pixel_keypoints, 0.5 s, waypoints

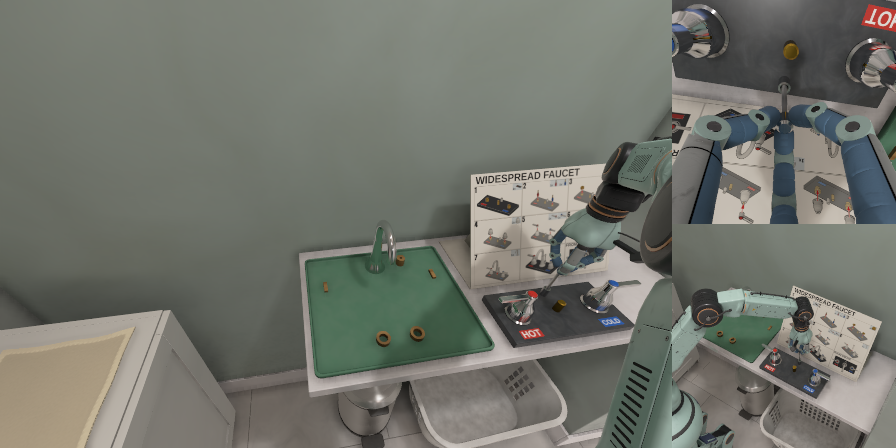R 525 97 638, 0 78 63, -98 -13 16, 9, tips 0 -12 146, 12 6 146, -10 6 146. Base. Camera 604, 0 -78 -63

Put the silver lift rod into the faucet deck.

R750511521726569520716568518t500510495i487493493m514492492 B500500500
